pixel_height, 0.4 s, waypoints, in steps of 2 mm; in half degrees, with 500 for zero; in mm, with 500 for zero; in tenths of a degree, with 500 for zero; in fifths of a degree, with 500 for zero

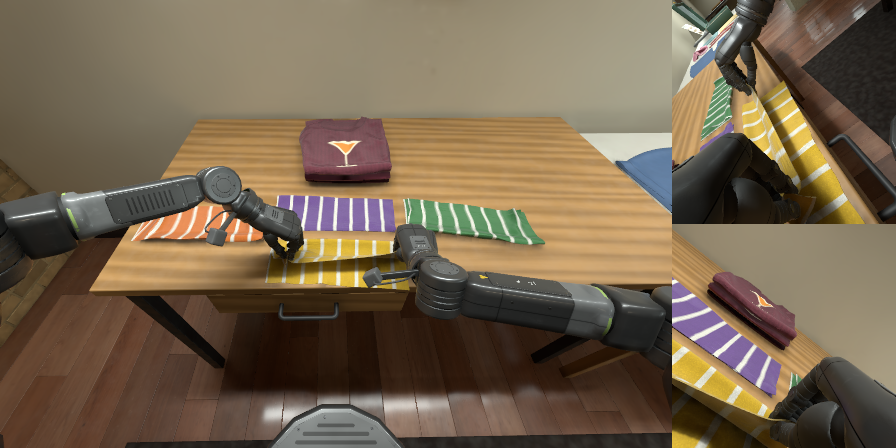R 147 520 376, 0 92 39, 1 -39 92, 0, tips 14 41 125, 21 50 125, 4 49 126, -12 47 122, -28 49 109. L -112 524 370, 0 100 0, -100 0 0, 0, tips 15 -38 126, 21 -54 127, 1 -51 127, -12 -47 122, -28 -49 109. Base. Head 0 46. Camera 1377, 0 75 66, 100 0 0

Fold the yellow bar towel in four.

R398264414510501500500t505531486i498483492m500491496r500500500l500500500 L287267412500500500500t503466484i498520491m504511494l500499500 B500500500
